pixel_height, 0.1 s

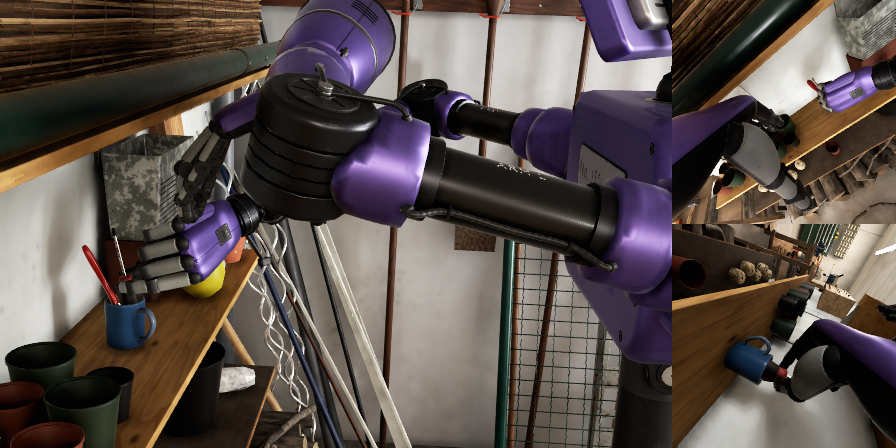R -393 519 1512, -94 33 -4, 7 7 -99, 4, tips 24 65 217, 28 111 218, 11 79 109, -18 75 98, -39 74 89. L -121 308 1263, 0 100 0, 100 0 -7, 168, tips 26 18 216, 37 -182 218, 7 -183 219, -22 -184 213, -49 -181 180. Camera 657, 1 25 97, 100 -3 0

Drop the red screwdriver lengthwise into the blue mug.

R133277139492500511496t503519494i503480494m500500500r500501500l501500500 L254208349i500500500m500500500r500500500l500500500
